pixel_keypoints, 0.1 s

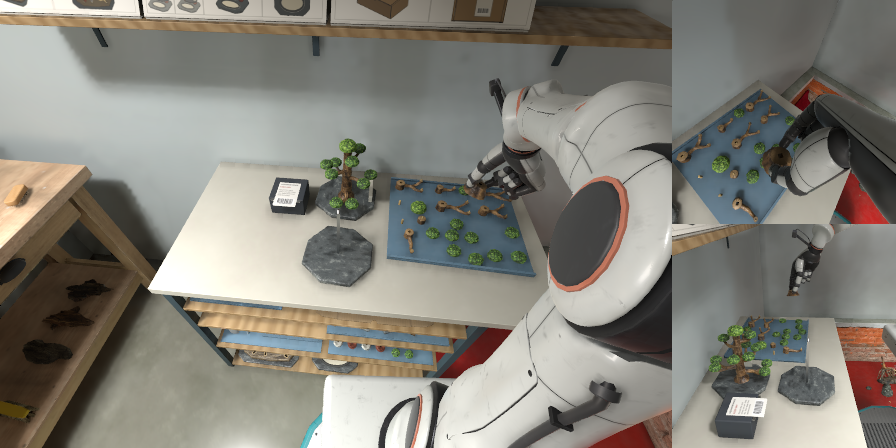R 369 -104 758, -29 37 88, 95 0 31, 18, tips 21 40 176, 22 94 178, 9 64 89, -15 61 79, -31 59 72. Base. Camera 786, 0 -65 -76

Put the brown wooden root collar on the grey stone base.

R656401485618440495625442486t501512497i501489497m500500500r500500500l501500500
